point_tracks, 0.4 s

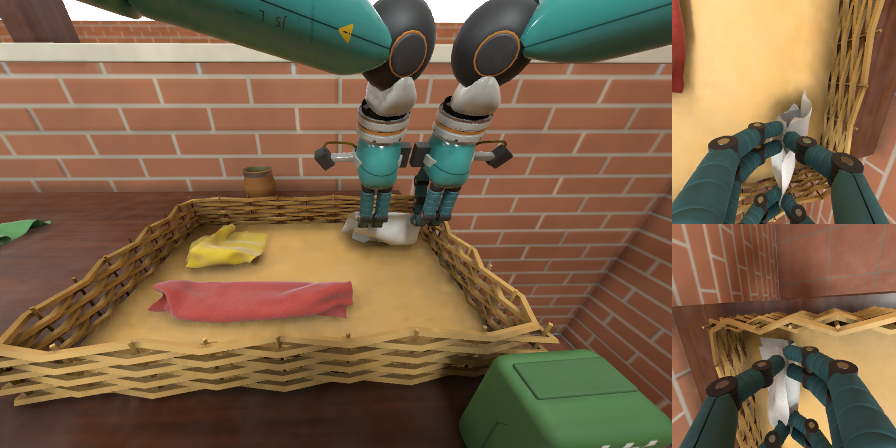R 150 -18 394, -1 65 76, 2 76 -65, 0, tips 0 -8 144, 12 7 145, -12 8 146. L 55 -17 390, 0 65 76, -2 -76 65, 0, tips 0 8 143, 12 -8 145, -12 -9 146. Base. Head 0 29. Camera 260, 0 -88 -48
0: (446.4, 151.6, 0.303)
1: (418.6, 208.5, 0.400)
2: (421.6, 216.8, 0.387)
3: (0.000, -0.008, 0.144)
4: (0.012, 0.007, 0.145)
5: (-0.012, 0.008, 0.146)
10: (376.3, 152.3, 0.299)
11: (366.0, 209.4, 0.397)
12: (367.3, 217.8, 0.384)
13: (0.000, 0.008, 0.143)
14: (0.012, -0.008, 0.145)
15: (-0.012, -0.009, 0.146)
base: (0.000, 0.000, 0.000)
head: (0.000, 0.499)

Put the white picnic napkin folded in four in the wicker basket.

0: (447.6, 171.8, 0.299)
1: (419.8, 225.8, 0.394)
2: (422.9, 234.6, 0.381)
3: (0.000, 0.000, 0.140)
4: (0.012, 0.001, 0.143)
5: (-0.012, 0.001, 0.143)
10: (376.9, 172.6, 0.296)
11: (366.6, 227.0, 0.392)
12: (367.9, 235.9, 0.378)
13: (0.000, 0.001, 0.140)
14: (0.012, -0.002, 0.142)
15: (-0.012, -0.002, 0.143)
head: (0.000, 0.502)
